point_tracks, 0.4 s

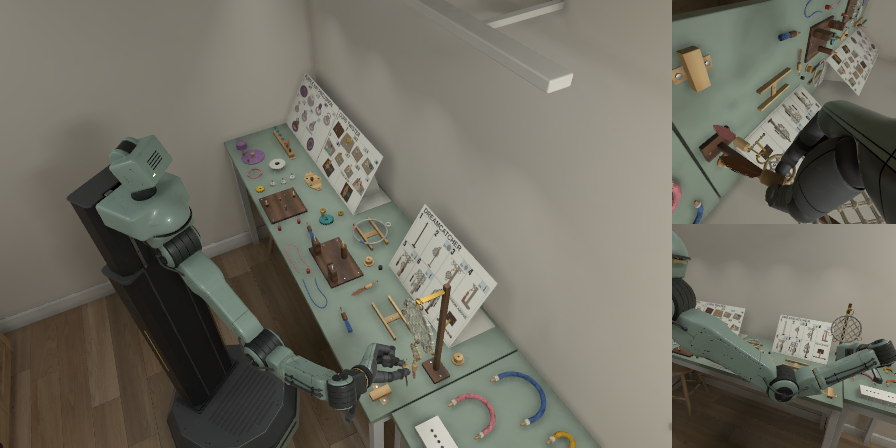R 189 409 1434, 92 14 35, -26 -46 85, 4, tips 21 39 149, 22 72 150, 8 53 80, -14 50 71. Base. Camera 1519, -7 -71 -70
0: (363.1, 364.1, 1.391)
1: (402.6, 368.8, 1.424)
2: (399.5, 362.9, 1.444)
3: (0.021, 0.039, 0.149)
4: (0.022, 0.072, 0.150)
5: (0.008, 0.053, 0.080)
6: (-0.014, 0.050, 0.071)
base: (0.000, 0.000, 0.000)

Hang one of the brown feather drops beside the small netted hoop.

0: (372.9, 364.9, 1.364)
1: (411.5, 364.9, 1.407)
2: (408.0, 360.5, 1.424)
3: (0.021, 0.043, 0.147)
4: (0.022, 0.067, 0.149)
5: (0.009, 0.053, 0.081)
